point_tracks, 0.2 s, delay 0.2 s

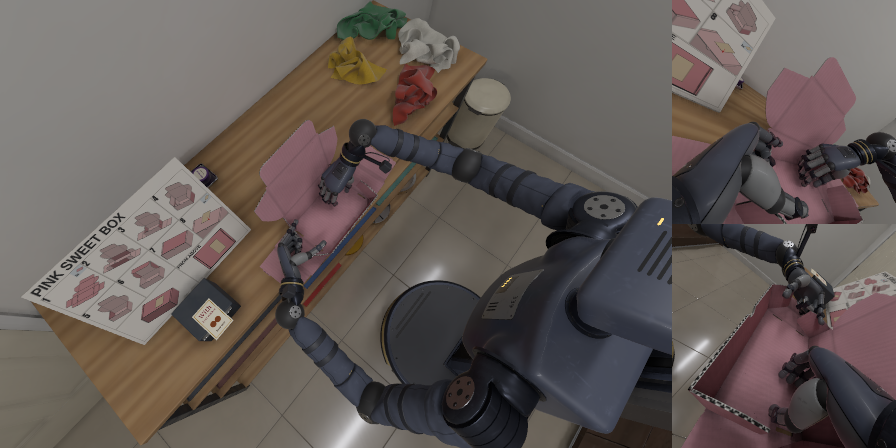R 14 -88 965, 4 34 94, -71 67 -22, 40, tips 15 20 124, 21 74 125, 4 74 125, -12 75 122, -27 77 109. L -79 26 869, 61 -69 39, 79 57 -21, 61, tips 16 6 124, 14 -95 126, 6 -44 74, -10 -40 66, -21 -39 59. Base. Camera 1749, -4 -36 -93
0: (338.5, 175.9, 0.853)
1: (346.3, 188.4, 0.972)
2: (332.8, 201.0, 0.959)
3: (0.015, 0.020, 0.124)
4: (0.021, 0.074, 0.125)
5: (0.004, 0.074, 0.125)
6: (-0.012, 0.075, 0.122)
7: (-0.027, 0.077, 0.109)
10: (277.4, 264.2, 0.822)
11: (317.8, 240.7, 0.861)
12: (295.5, 223.9, 0.878)
13: (0.016, 0.006, 0.124)
14: (0.014, -0.095, 0.126)
15: (0.006, -0.044, 0.074)
16: (-0.010, -0.040, 0.066)
17: (-0.021, -0.039, 0.059)
base: (0.000, 0.000, 0.000)

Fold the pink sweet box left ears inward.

0: (337.9, 180.2, 0.858)
1: (346.0, 192.2, 0.977)
2: (332.8, 205.2, 0.964)
3: (0.015, 0.020, 0.125)
10: (277.4, 264.2, 0.829)
11: (318.4, 241.5, 0.866)
12: (294.8, 223.9, 0.886)
13: (0.015, 0.006, 0.125)
14: (0.011, -0.108, 0.120)
15: (0.006, -0.044, 0.075)
16: (-0.009, -0.040, 0.066)
